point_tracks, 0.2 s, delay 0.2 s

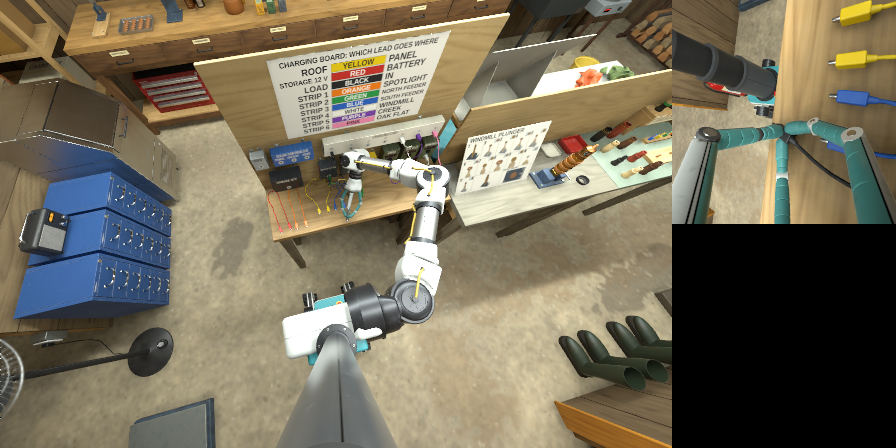R 60 -41 1131, -14 85 51, 19 -48 86, 7, tips 0 -8 197, 9 2 198, -11 4 198. Base. Camera 1049, 0 -37 -93
0: (351.0, 193.1, 1.070)
1: (346.4, 216.1, 1.120)
2: (347.2, 213.8, 1.143)
3: (0.000, -0.008, 0.197)
4: (0.009, 0.002, 0.198)
5: (-0.011, 0.004, 0.198)
base: (0.000, 0.000, 0.000)

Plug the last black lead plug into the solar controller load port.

0: (351.1, 191.9, 1.060)
1: (346.4, 215.2, 1.110)
2: (347.2, 212.8, 1.133)
3: (0.000, 0.002, 0.193)
4: (-0.014, -0.006, 0.188)
5: (0.011, -0.005, 0.188)
